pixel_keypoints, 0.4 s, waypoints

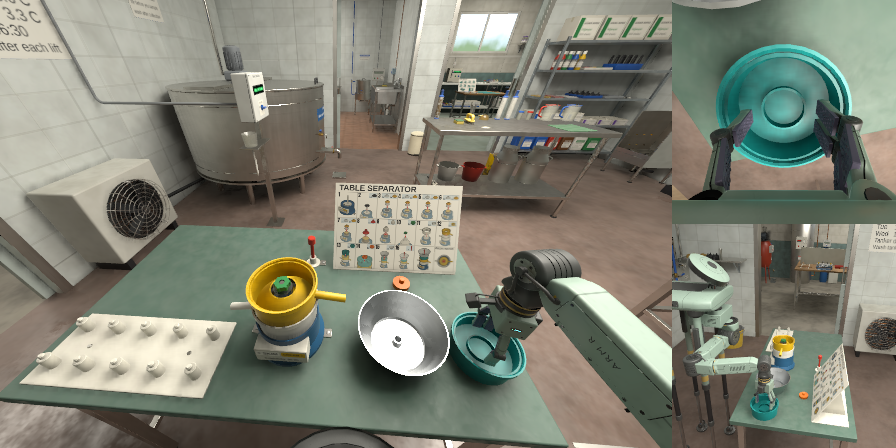R 358 277 531, 0 81 59, 32 -55 77, 78. Base. Camera 588, 0 -81 -58

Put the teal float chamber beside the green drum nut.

R667639533648712529641653526 B500500500
